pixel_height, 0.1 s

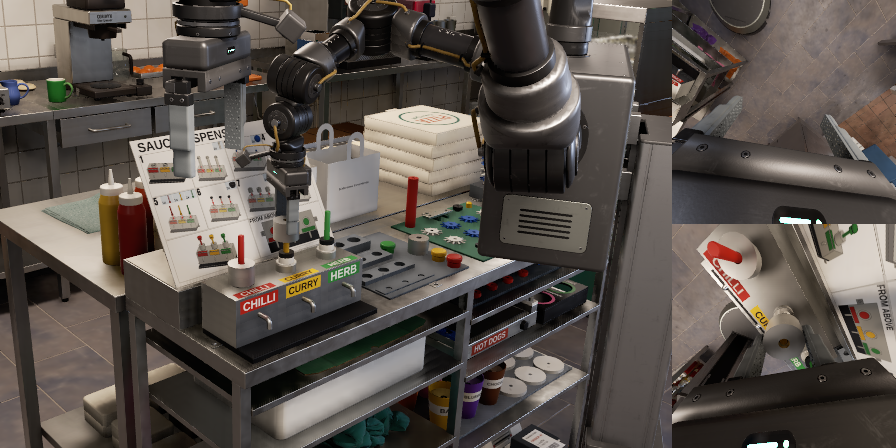R -79 544 1482, 0 100 0, -40 -1 92, 51. L -125 224 824, 0 100 0, -30 0 -95, 110. Base. Camera 746, 1 34 94, 100 -3 0

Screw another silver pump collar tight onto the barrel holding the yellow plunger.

R286226194500500500495 L211149523500500500500 B500500500
